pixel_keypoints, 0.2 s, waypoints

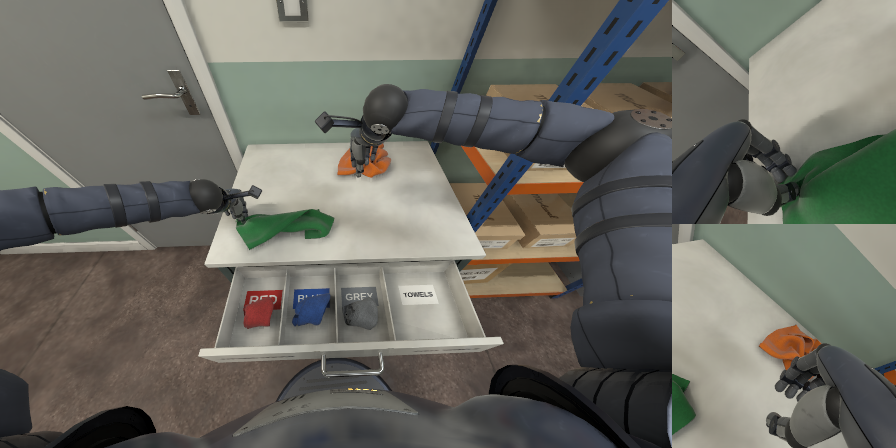R 57 -149 588, 0 62 78, -9 -78 62, 24, tips 15 27 124, 21 66 125, 4 67 125, -13 67 121, -28 68 110. L -290 -23 699, 1 61 79, 21 77 -60, 6, tips 15 -35 125, 21 -55 126, 4 -57 126, -12 -54 122, -28 -59 109. Base. Head -5 52. Camera 1353, 0 -62 -79

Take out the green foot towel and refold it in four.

R525348502522420506519408498t500500500i500500500m500500500r500500500l500499500 L392449502407494506407488498t500498500i500503499m500508499r500507500l500508500 B500500500 E500500
